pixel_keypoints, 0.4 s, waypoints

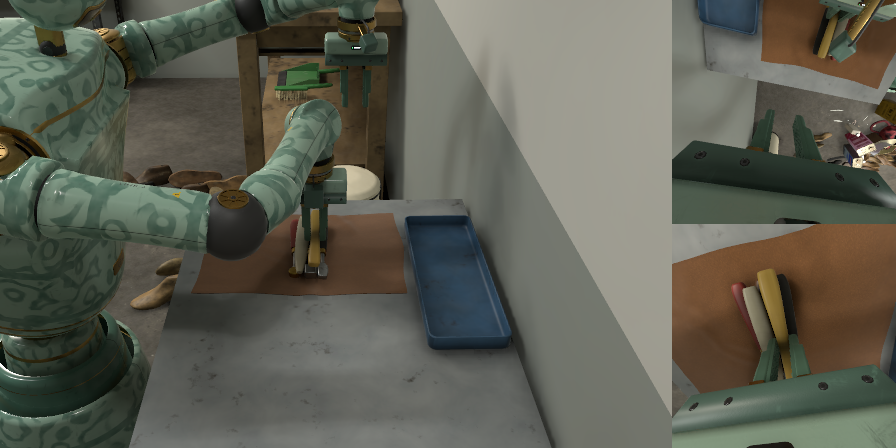R -37 15 1205, 0 84 54, 100 0 0, 16. L 36 -233 1262, 0 85 53, -100 0 0, 27. Base. Camera 704, 0 -84 -54

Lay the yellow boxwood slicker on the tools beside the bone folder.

R478417495465505495493505495 L531262503 B500500500
